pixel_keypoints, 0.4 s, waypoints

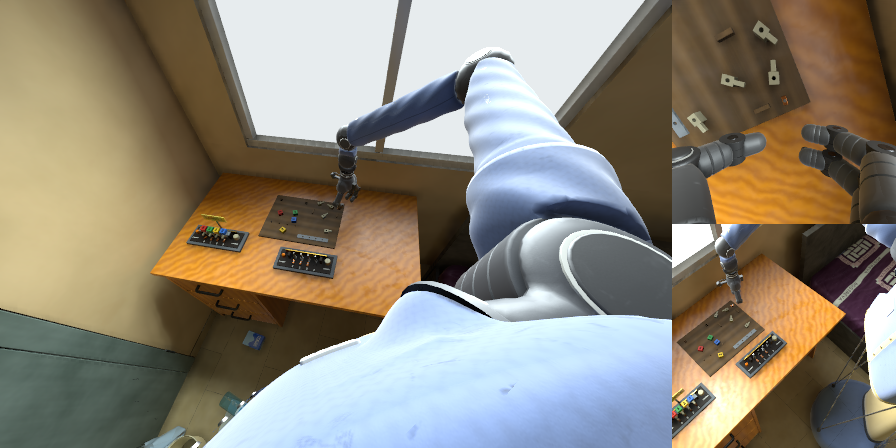R 49 -103 1114, 1 61 79, 63 -62 47, 39, tips 0 -32 159, 15 29 161, -15 29 160. Base. Head -30 53. Camera 1667, 0 -60 -80

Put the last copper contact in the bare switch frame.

R504444536502473539506467528t500511500i500487500m500486500 B500500500
